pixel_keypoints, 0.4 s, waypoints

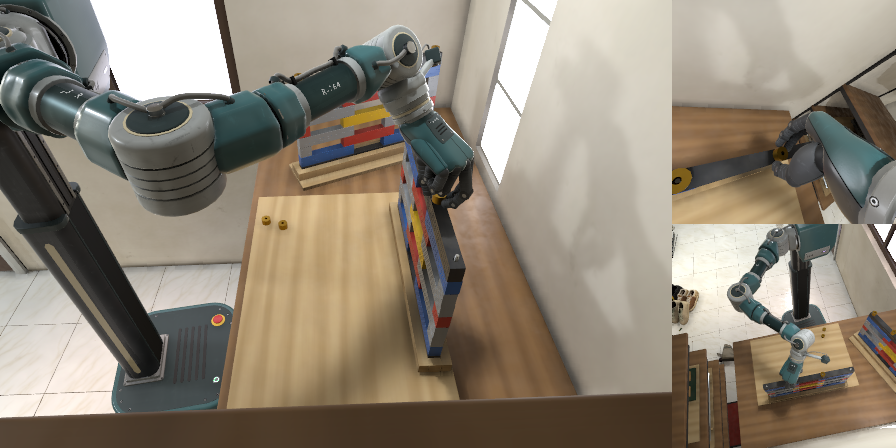R 164 -49 685, 1 72 70, 79 43 -45, 21, tips 15 29 124, 24 64 125, 6 65 125, -10 41 58, -22 41 53. Base. Camera 743, -2 -72 -70

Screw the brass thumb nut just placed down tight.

R615355498587455481615451515t500500500i500500500m500499500r500499504l500499505 B500500500
